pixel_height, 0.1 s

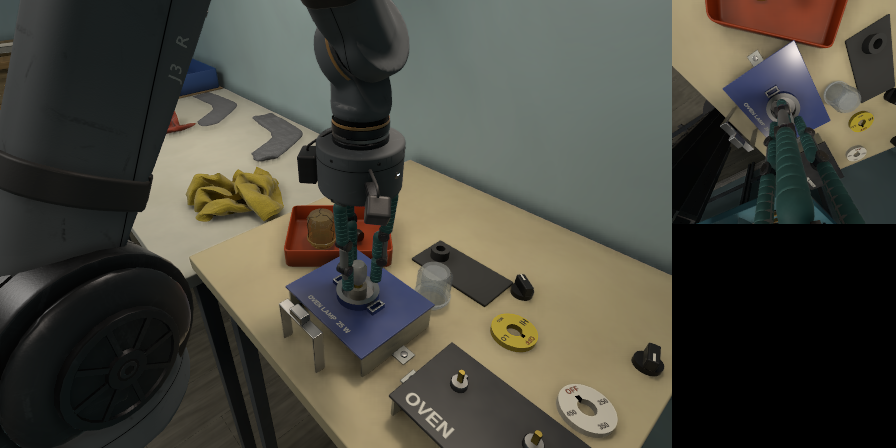R 23 381 427, 0 100 1, 62 -1 78, 33. Camera 474, -1 58 82, 100 2 0

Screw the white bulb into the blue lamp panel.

R357270092500493500487
